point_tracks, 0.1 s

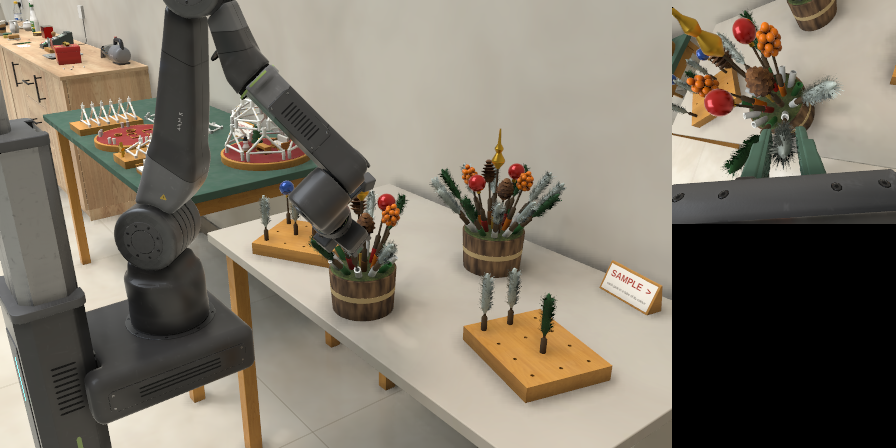R 27 36 1290, 25 33 91, 72 56 -41, 25. Base. Camera 756, -3 -92 -39
0: (333.2, 220.6, 1.181)
1: (340.7, 235.2, 1.299)
2: (357.9, 248.7, 1.281)
base: (0.000, 0.000, 0.000)

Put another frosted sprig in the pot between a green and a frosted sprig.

0: (334.7, 225.1, 1.197)
1: (342.2, 239.3, 1.315)
2: (358.6, 252.2, 1.298)
